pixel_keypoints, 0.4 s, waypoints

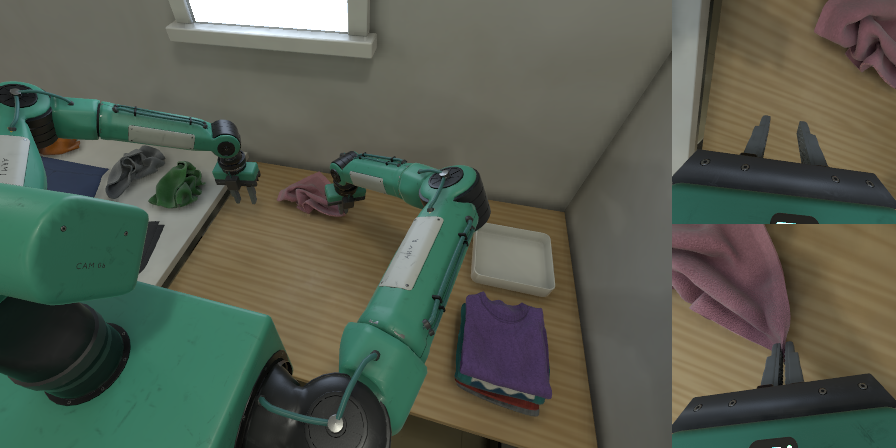R 23 -45 1097, -4 48 88, 97 -19 14, 4. L -258 -72 1010, 5 64 77, 99 6 -11, 36. Base. Camera 871, -5 -64 -77

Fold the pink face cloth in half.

R514458471509490476513489475 L398413500 B500500500
